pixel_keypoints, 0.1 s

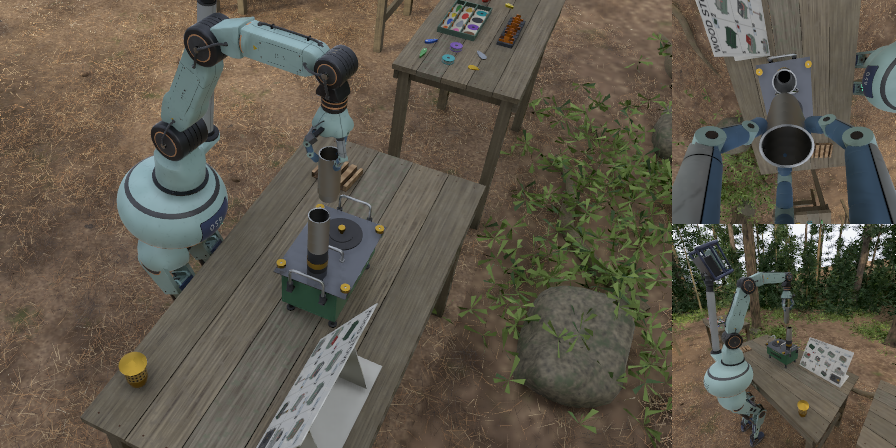R -12 -158 1574, -5 70 71, -45 -65 61, 50, tips 0 -30 146, 29 18 146, -30 18 146. Base. Camera 1575, 5 -70 -71

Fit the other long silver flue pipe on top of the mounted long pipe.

R496340500499410503489390497t500530486i464476477m536478479 B500500500
